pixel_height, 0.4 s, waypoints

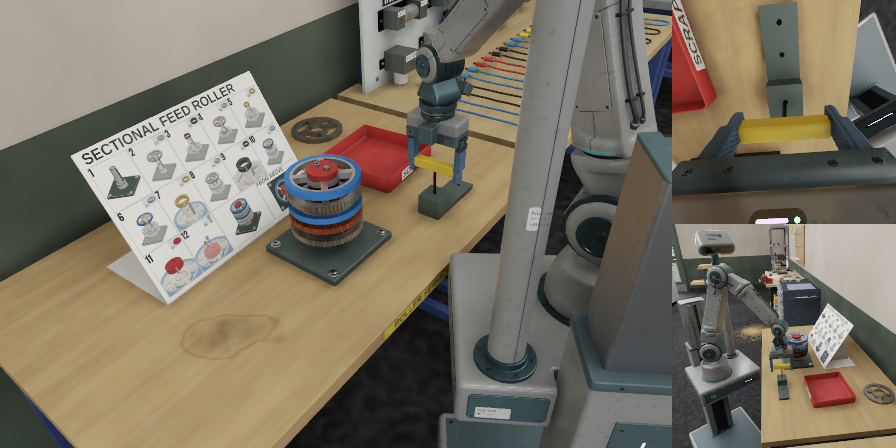R 159 582 955, 0 100 0, 77 0 -64, 90. Base. Camera 682, -4 59 80, 100 7 0

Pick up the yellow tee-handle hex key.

R435164110500501500490 B500500500
